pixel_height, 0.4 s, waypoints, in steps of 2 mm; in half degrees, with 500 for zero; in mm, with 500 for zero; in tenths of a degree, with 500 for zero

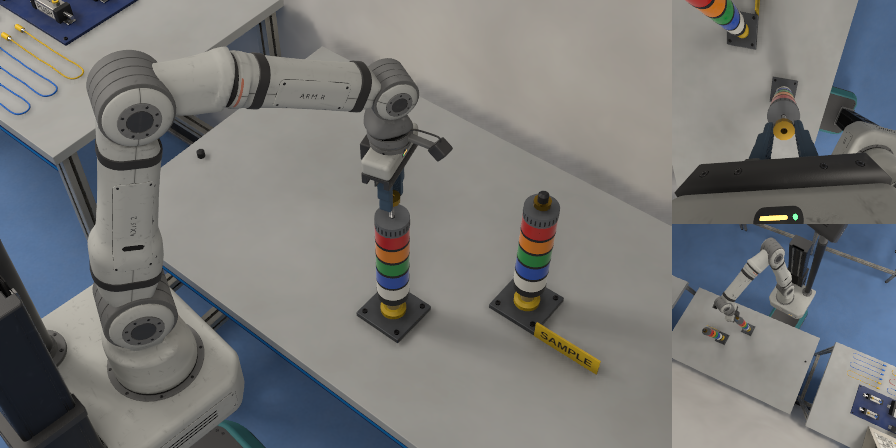R 25 1110 1022, 0 100 -1, -46 -1 -89, 29. Base. Camera 2194, -4 75 66, 100 6 0

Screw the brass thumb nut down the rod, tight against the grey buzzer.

R390198538500500500488 B500500500
